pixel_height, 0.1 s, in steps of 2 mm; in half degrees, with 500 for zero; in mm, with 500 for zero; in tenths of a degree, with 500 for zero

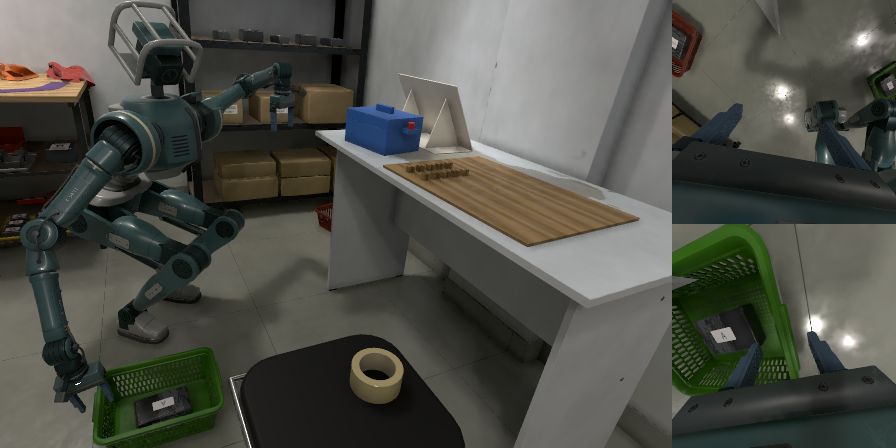R -609 991 819, 21 97 10, -89 23 -39, 64. L -190 359 1638, 1 100 -1, -44 0 -90, 110. Base. Camera 1119, 3 43 90, 100 -7 0

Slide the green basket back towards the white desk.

R099406053500500500460 L281125380 B500500500
